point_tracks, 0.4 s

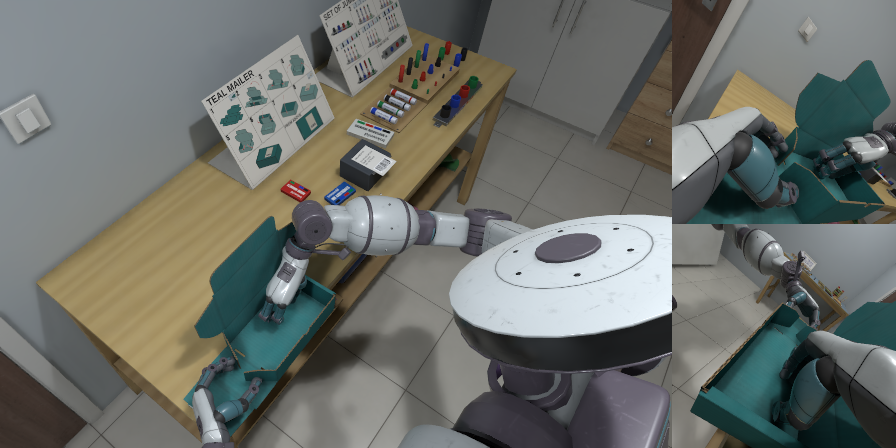R -128 209 1253, -12 58 81, -55 64 -53, 40, tips 21 29 152, 29 88 154, 6 90 154. L -216 342 1132, 50 -44 75, 84 46 -29, 55, tips 21 -20 153, 30 -95 154, 6 -96 154. Base. Camera 1920, 2 -62 -79
0: (285.9, 283.3, 1.156)
1: (291.4, 297.4, 1.269)
2: (276.9, 315.0, 1.237)
3: (0.021, 0.029, 0.152)
4: (0.029, 0.088, 0.154)
5: (0.006, 0.090, 0.154)
10: (202.9, 411.8, 1.042)
11: (253.0, 382.8, 1.121)
12: (226.9, 364.6, 1.143)
13: (0.021, -0.020, 0.153)
14: (0.030, -0.095, 0.154)
15: (0.006, -0.096, 0.154)
base: (0.000, 0.000, 0.000)

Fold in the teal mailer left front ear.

0: (286.5, 286.1, 1.167)
1: (292.9, 298.7, 1.282)
2: (277.8, 317.3, 1.249)
3: (0.022, 0.026, 0.153)
4: (0.030, 0.090, 0.155)
10: (213.4, 393.6, 1.068)
11: (261.9, 366.9, 1.146)
12: (236.7, 349.2, 1.168)
